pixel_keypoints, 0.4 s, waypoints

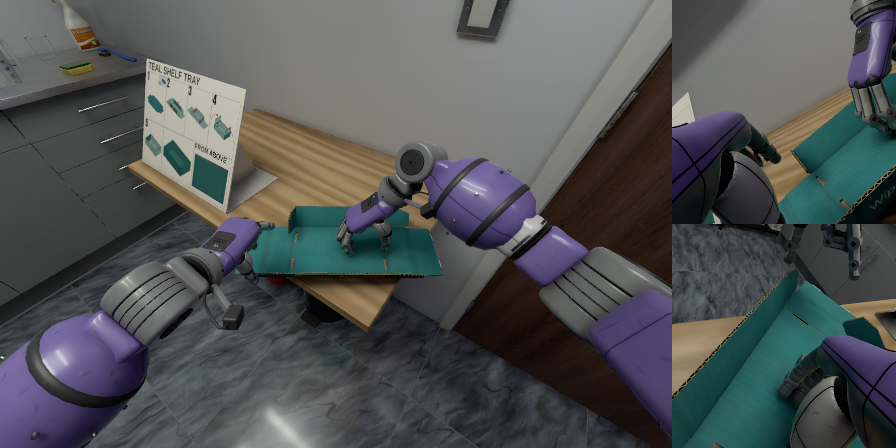R 68 54 579, 14 70 70, -99 10 10, 56, tips 15 11 125, 21 82 126, 4 82 125, -12 83 122. L -141 53 505, 13 30 94, -24 93 -27, 64, tips 15 7 125, 15 -100 125, 6 -44 74, -10 -40 66. Base. Head 0 46. Camera 476, 0 -70 -72

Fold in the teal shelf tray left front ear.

R524483523549539515511544520t500500499i499507500m499511502r500500500 L404520557426572547438516542t500500500m500500500r500500500 B500500500
